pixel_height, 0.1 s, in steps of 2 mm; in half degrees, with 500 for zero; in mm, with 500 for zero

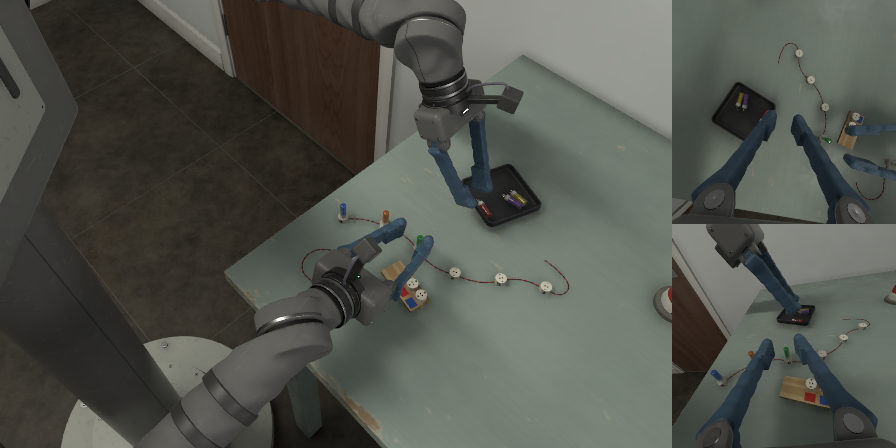R 97 704 468, 63 29 72, 75 0 -66, 32. L 196 688 544, 34 89 -31, -70 2 -71, 24. Camera 1572, -1 82 58, 100 2 0

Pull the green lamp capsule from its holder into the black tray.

R409238434500500500500 L444185451481497485500
